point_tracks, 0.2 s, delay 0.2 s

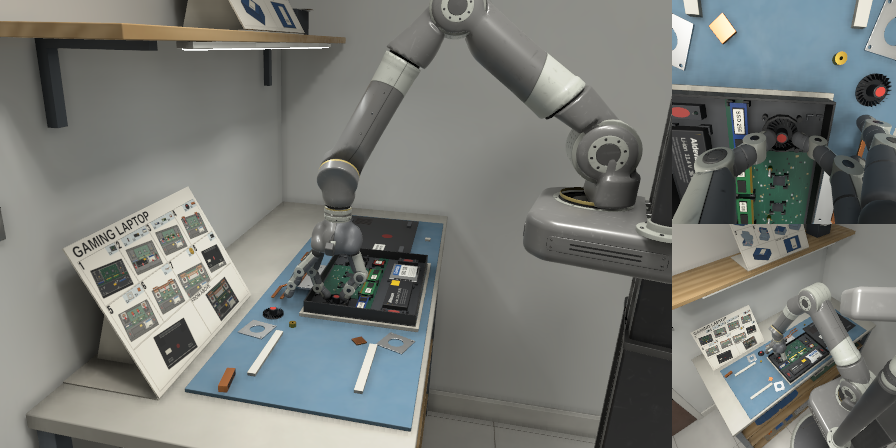R -2 155 1240, -3 95 31, -97 -10 20, 20, tips 0 -23 176, 30 101 173, 0 21 178, -30 104 172. Base. Camera 593, 2 -95 -32
0: (336.0, 241.3, 1.202)
1: (342.8, 291.4, 1.236)
2: (325.8, 289.2, 1.244)
3: (0.000, -0.023, 0.176)
4: (0.030, 0.101, 0.173)
5: (0.000, 0.021, 0.178)
6: (-0.030, 0.104, 0.172)
base: (0.000, 0.000, 0.000)

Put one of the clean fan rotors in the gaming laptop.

0: (336.1, 241.8, 1.203)
1: (345.6, 292.2, 1.235)
2: (323.2, 289.3, 1.246)
3: (0.000, -0.030, 0.176)
4: (0.030, 0.125, 0.156)
5: (0.000, 0.026, 0.178)
6: (-0.030, 0.123, 0.158)
